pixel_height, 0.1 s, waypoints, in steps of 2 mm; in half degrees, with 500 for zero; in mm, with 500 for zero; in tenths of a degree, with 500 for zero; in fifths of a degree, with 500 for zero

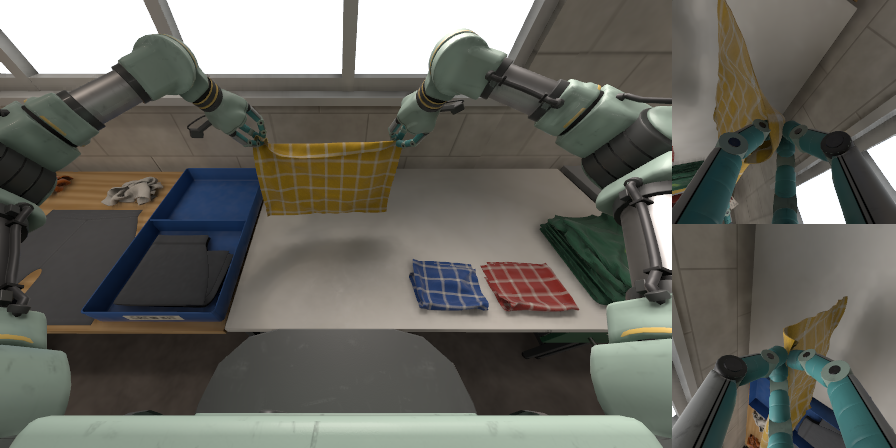R 172 302 568, -12 84 53, -33 47 -82, 0, tips 0 -5 146, 2 9 147, -8 -2 148. L -207 299 569, 32 81 50, -80 -6 60, 0, tips 0 6 147, 7 -5 149, -6 -1 148. Base. Head 0 49. Camera 1502, 0 75 66, 100 0 0

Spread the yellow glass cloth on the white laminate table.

R396142584498500500542t500526482i469474469m537485469 L262141586500502493543t500472480i463522467m535518468 B500500500 E503499
